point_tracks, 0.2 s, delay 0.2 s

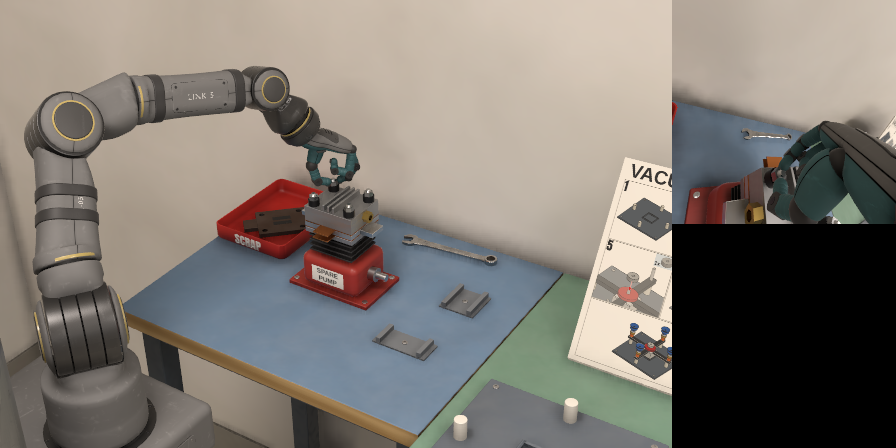R -1 -61 1773, 4 85 52, 97 -15 17, 3, tips 11 27 91, 16 48 92, 6 37 53. Camera 1847, -4 -85 -52
0: (331.6, 115.9, 1.710)
1: (327.3, 185.2, 1.771)
2: (341.6, 183.1, 1.775)
3: (0.011, 0.027, 0.091)
4: (0.016, 0.048, 0.092)
5: (0.006, 0.037, 0.053)

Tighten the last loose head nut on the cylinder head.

0: (331.3, 116.5, 1.711)
1: (327.7, 184.8, 1.774)
2: (340.2, 185.0, 1.772)
3: (0.018, 0.049, 0.076)
4: (0.020, 0.027, 0.075)
5: (0.006, 0.038, 0.052)
